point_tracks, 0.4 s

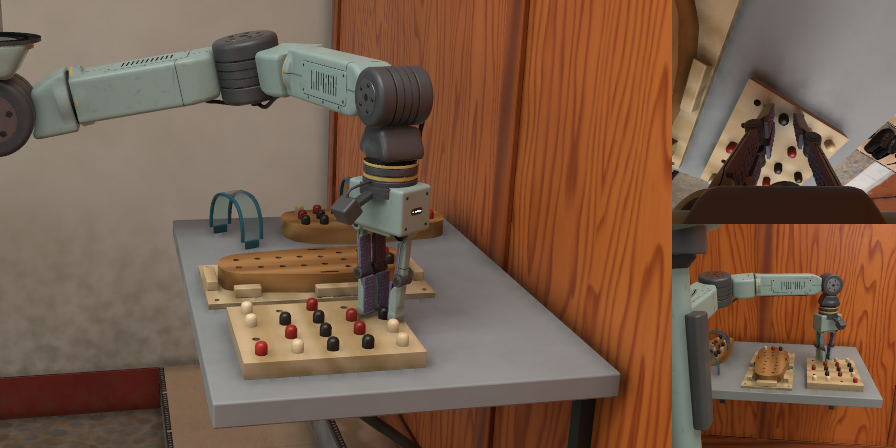R 58 92 1172, -3 96 29, 70 22 -68, 24. Camera 465, 3 -96 -29
0: (388.1, 203.0, 1.137)
1: (370.6, 294.8, 1.186)
2: (397.7, 304.9, 1.157)

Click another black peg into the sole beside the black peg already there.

0: (388.1, 203.3, 1.138)
1: (377.9, 297.8, 1.179)
2: (390.2, 302.4, 1.165)
